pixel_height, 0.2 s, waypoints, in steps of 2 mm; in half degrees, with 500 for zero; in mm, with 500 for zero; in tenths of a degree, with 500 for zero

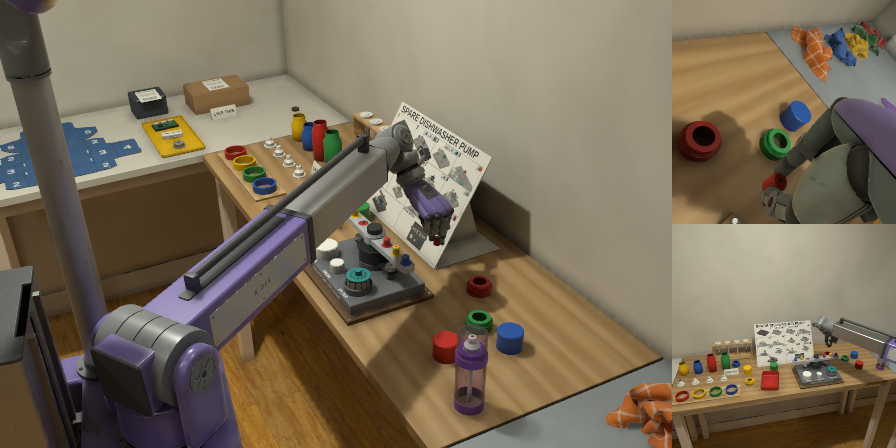R 181 865 1421, 0 100 0, 68 0 -73, 0, tips 15 37 122, 16 62 122, 7 32 70, -8 29 65, -17 31 57. Base. Camera 1856, -2 50 87, 100 5 0

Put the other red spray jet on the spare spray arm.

R419219504501483500500t501511496i501491498m500500500r500501498l501500501 B500500500
